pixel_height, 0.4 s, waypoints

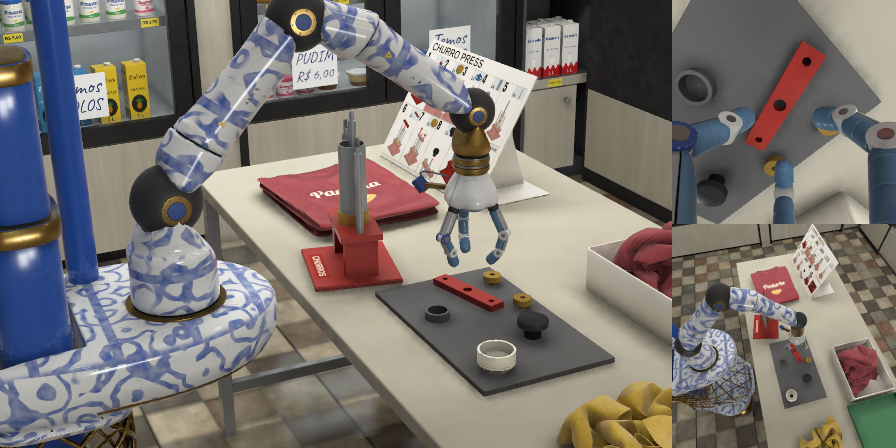R 201 763 1739, 0 100 0, 81 0 59, 55, tips 0 -36 146, 31 18 146, -31 18 146. Camera 851, -1 37 93, 100 4 0

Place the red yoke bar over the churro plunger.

R469285026500500500501t500500500i500500500m500500500
